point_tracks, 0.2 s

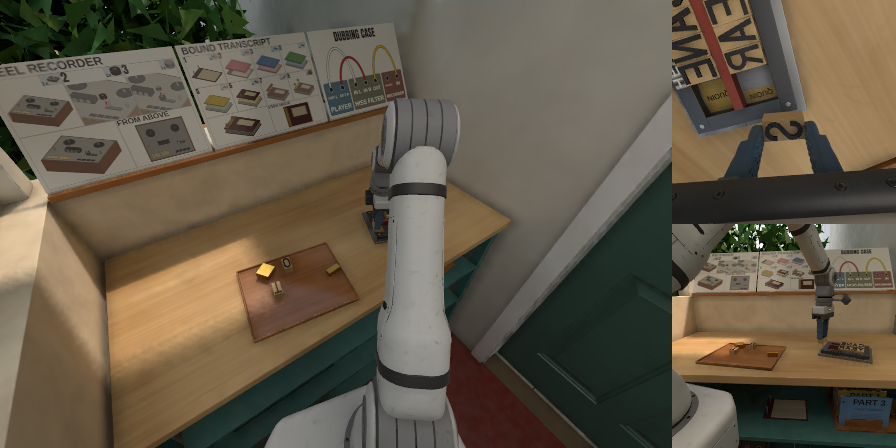R 133 -10 913, -1 74 68, 3 68 -74, 41. Base. Camera 695, 0 -73 -68
0: (380.1, 189.8, 0.832)
1: (374.5, 213.7, 0.936)
2: (376.9, 226.2, 0.891)
base: (0.000, 0.000, 0.000)

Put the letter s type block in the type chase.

0: (389.7, 187.7, 0.854)
1: (382.4, 211.7, 0.955)
2: (387.1, 222.5, 0.916)
